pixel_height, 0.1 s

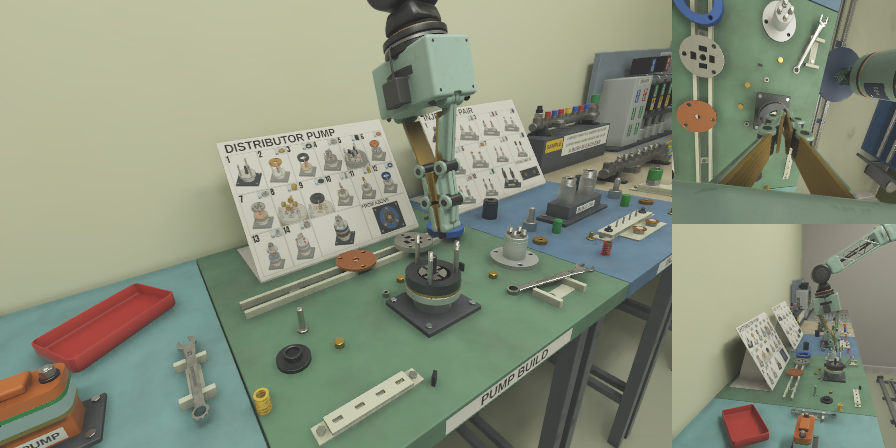R 150 190 467, 13 97 -22, 51 -26 -82, 3. Base. Camera 344, -3 37 93, 100 9 0

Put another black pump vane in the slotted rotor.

R442233123501503500497 B500500500
